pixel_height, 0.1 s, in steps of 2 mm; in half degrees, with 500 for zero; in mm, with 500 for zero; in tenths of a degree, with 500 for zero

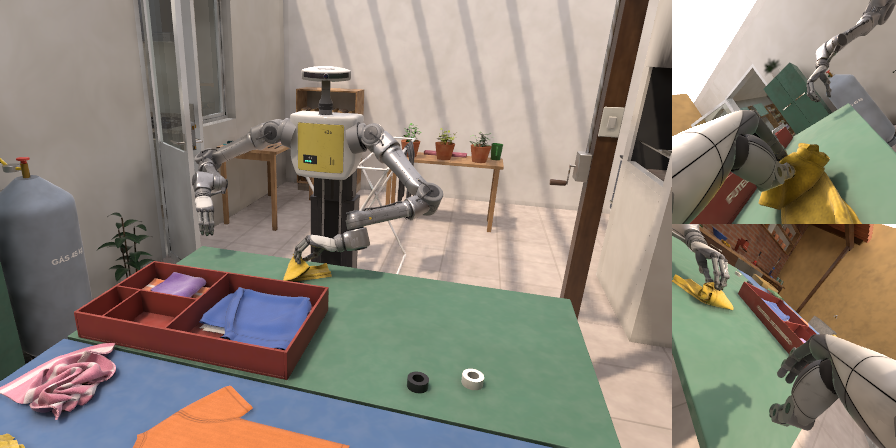R -500 693 1794, 7 97 -25, 25 -26 -93, 40, tips 14 23 134, 25 79 135, 7 79 136, -11 79 131. L -118 731 1618, -64 77 -3, 77 64 4, 2, tips 17 -43 134, 18 -61 136, 6 -60 136, -11 -53 131. Base. Camera 1595, 1 34 94, 100 -2 0

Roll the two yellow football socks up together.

R209230451500500500501t500500500i500500500m500500500r500500500 L302260429499496506498t504468485i503522491m500511494r500501500
